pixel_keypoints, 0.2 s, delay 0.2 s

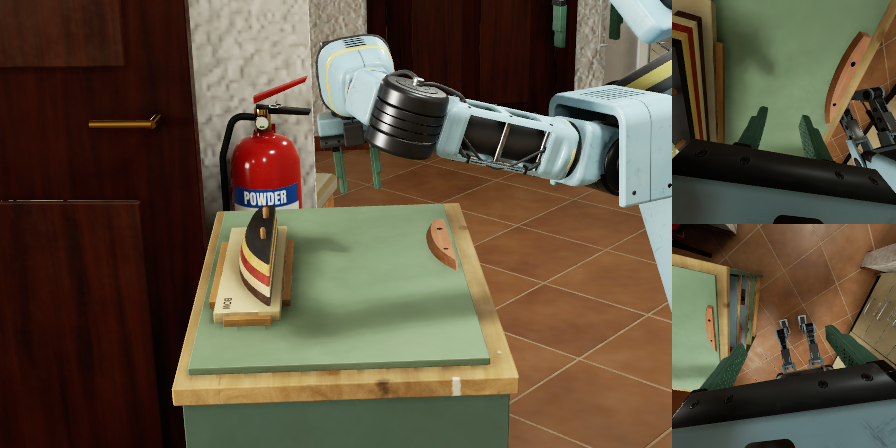R 450 -335 2001, 3 94 35, 90 -18 40, 110. L 40 -69 1859, 13 93 35, 99 -13 -3, 45. Base. Camera 737, -3 -94 -35

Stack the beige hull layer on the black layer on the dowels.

R752129500 L577372530599470530562475529 B500500500
